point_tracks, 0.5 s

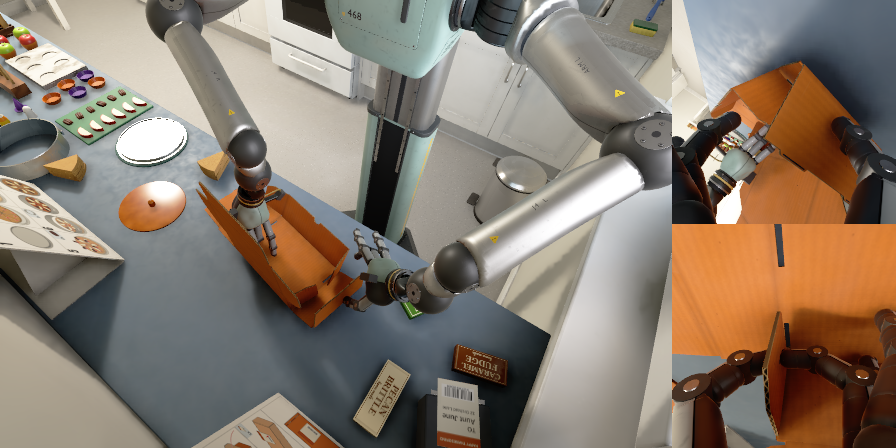R -230 27 934, -24 58 78, 67 68 -29, 0, tips 0 -12 128, 23 82 143, 0 4 130, -23 77 145. L 42 117 797, -49 3 87, -23 96 -17, 81, tips 0 53 147, 23 -103 129, 0 -46 146, -23 -95 135. Base. Camera 1672, 3 -58 -81
0: (248.9, 204.9, 0.840)
1: (244.0, 230.7, 0.937)
2: (248.6, 236.1, 0.931)
3: (0.000, -0.012, 0.128)
4: (0.023, 0.082, 0.143)
5: (0.000, 0.004, 0.130)
6: (-0.023, 0.077, 0.145)
10: (387.0, 281.8, 0.692)
11: (348.6, 298.7, 0.788)
12: (358.9, 253.6, 0.805)
13: (0.000, 0.053, 0.147)
14: (0.023, -0.103, 0.129)
15: (0.000, -0.046, 0.146)
16: (-0.023, -0.095, 0.135)
base: (0.000, 0.000, 0.000)

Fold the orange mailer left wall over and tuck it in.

0: (251.7, 208.6, 0.847)
1: (244.8, 232.2, 0.945)
2: (249.3, 237.7, 0.940)
3: (0.000, 0.007, 0.115)
4: (0.023, 0.078, 0.145)
5: (0.000, -0.023, 0.106)
6: (-0.023, 0.078, 0.145)
10: (391.3, 253.1, 0.718)
11: (344.1, 273.9, 0.790)
12: (367.1, 248.7, 0.840)
13: (0.000, 0.042, 0.144)
14: (0.023, -0.104, 0.128)
15: (0.000, -0.045, 0.146)
16: (-0.023, -0.099, 0.132)
